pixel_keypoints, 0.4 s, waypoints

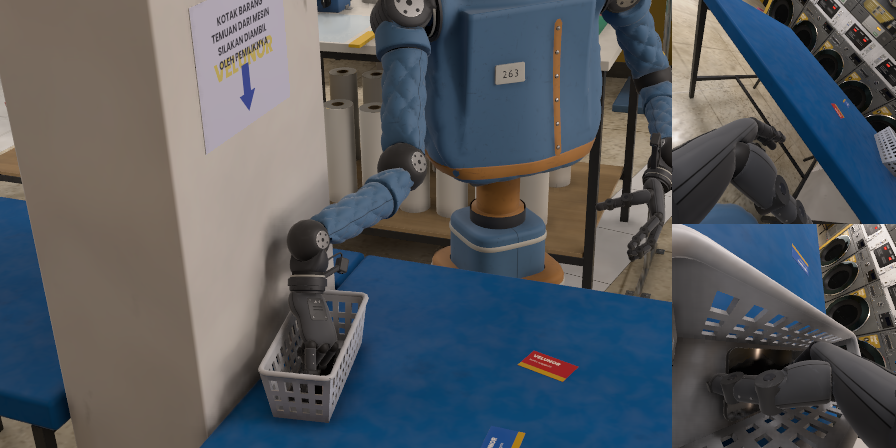R -56 248 1685, -37 84 40, 47 54 -70, 20, tips 93 5 97, 25 42 64, 6 40 64, -19 122 115. L 576 6 2043, -89 45 -4, -39 -72 57, 96, tips 17 13 122, 29 -106 124, 6 -107 125, -18 -107 121. Camera 960, -6 -90 -43

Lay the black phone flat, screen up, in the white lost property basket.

R492632500461704501473730499t514498487i500500500m500500500r498514491 L829463500763473500794533500
